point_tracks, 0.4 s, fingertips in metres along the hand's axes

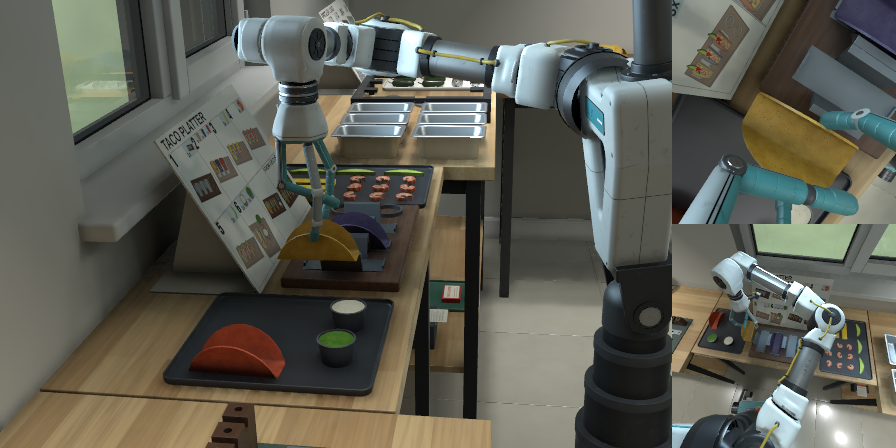R -51 2 1376, 3 93 36, 99 3 -15, 80, tips 0 53 154, 37 22 200, -38 22 200. Camera 614, -4 -93 -36
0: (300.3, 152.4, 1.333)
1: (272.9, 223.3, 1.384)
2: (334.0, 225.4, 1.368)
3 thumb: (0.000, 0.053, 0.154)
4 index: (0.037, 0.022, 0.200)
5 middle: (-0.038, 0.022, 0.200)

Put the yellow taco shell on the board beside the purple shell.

0: (325.7, 141.3, 1.392)
1: (303.8, 210.0, 1.442)
2: (353.9, 211.0, 1.428)
4 index: (0.031, 0.021, 0.199)
5 middle: (-0.032, 0.020, 0.199)
